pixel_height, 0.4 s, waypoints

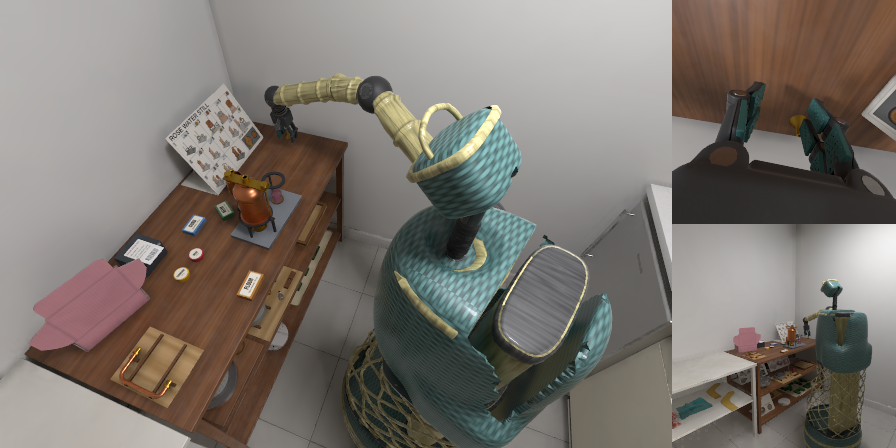R -239 1007 1339, 9 97 22, -90 -1 43, 57. Base. Camera 1091, -1 78 62, 100 1 0

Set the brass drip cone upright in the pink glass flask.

R285123087536463488500
